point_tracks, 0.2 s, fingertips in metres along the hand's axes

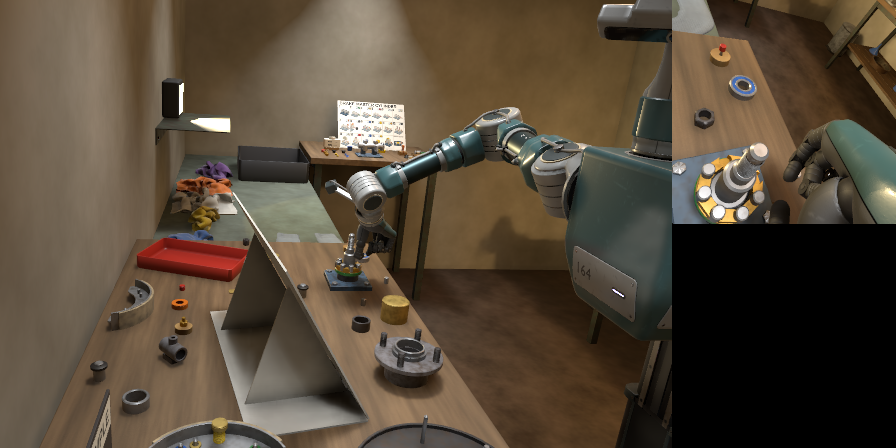R 70 85 1378, -21 91 35, 56 -18 81, 9, tips 18 30 106, 18 64 108, 6 43 74, -10 40 66, -21 39 60. Base. Camera 555, 8 -95 -29
0: (375.6, 212.5, 1.336)
1: (360.8, 258.9, 1.366)
2: (366.8, 256.3, 1.389)
3 thumb: (0.018, 0.030, 0.106)
4 index: (0.018, 0.064, 0.108)
5 middle: (0.006, 0.043, 0.074)
6 ring: (-0.010, 0.040, 0.066)
7 little: (-0.021, 0.039, 0.060)
base: (0.000, 0.000, 0.000)

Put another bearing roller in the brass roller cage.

0: (383.9, 216.3, 1.350)
1: (369.1, 262.7, 1.378)
2: (374.9, 259.1, 1.406)
3 thumb: (0.018, 0.027, 0.106)
4 index: (0.018, 0.067, 0.107)
